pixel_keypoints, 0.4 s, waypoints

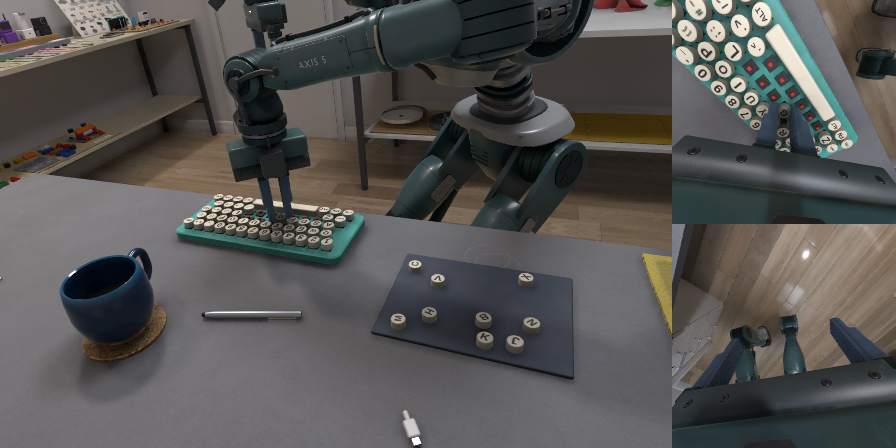R -135 -333 950, 10 85 52, -41 -44 80, 110. L -89 -20 709, 10 85 52, 95 -24 20, 15. Base. Camera 385, -10 -85 -52

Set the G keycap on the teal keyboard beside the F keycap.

R424169500 L429370500459474502427484497 B500500500
